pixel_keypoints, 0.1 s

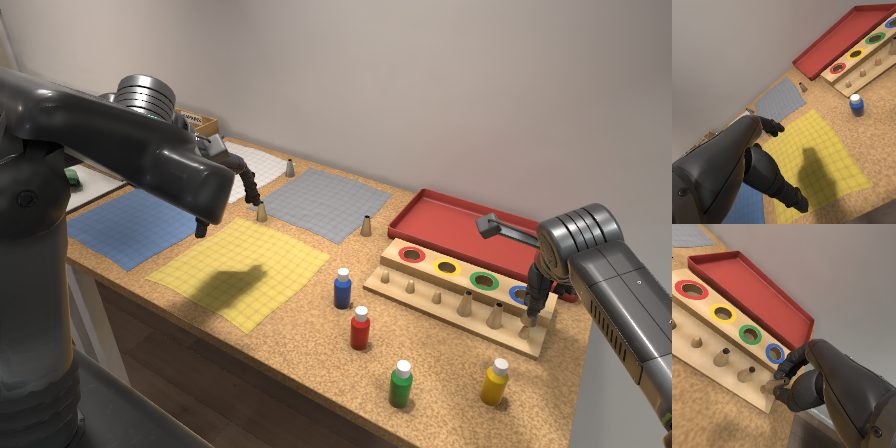R 305 124 719, -3 83 56, 47 -49 74, 8, tips 15 34 124, 24 56 125, 6 58 125, -10 43 56, -22 42 51. L -173 -17 747, -3 83 56, -54 46 -71, 96, tips 15 12 123, 23 -106 124, 6 -106 125, -10 -40 66, -21 -39 59. Base. Camera 1380, 3 -83 -56

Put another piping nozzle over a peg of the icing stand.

R717528504694627508696615500t500511496i499496499m500492496r500500500l500500500 L384380500t500500500i500500500m500500500r500500500l500500500
